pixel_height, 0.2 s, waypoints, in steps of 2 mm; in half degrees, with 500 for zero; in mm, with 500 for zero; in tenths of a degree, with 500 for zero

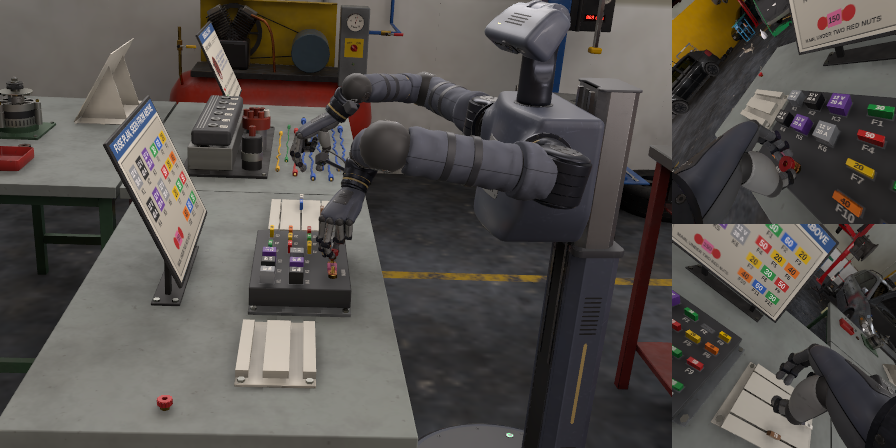R -36 571 1943, 0 100 0, -100 0 -4, 23, tips 14 28 124, 24 66 125, 6 65 125, -10 40 66, -22 39 60. L 23 663 1625, 0 100 0, 50 0 87, 16, tips 15 -32 124, 24 -62 126, 6 -64 125, -10 -42 56, -22 -41 51. Base. Camera 1554, 2 35 94, 100 -5 0

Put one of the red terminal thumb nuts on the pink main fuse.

R310165491500500500499t500500500i500499500m500500500r500501499l500500499 L331249445500501500486t501483494i498509497m500508497r500500500l501501501 B500500500
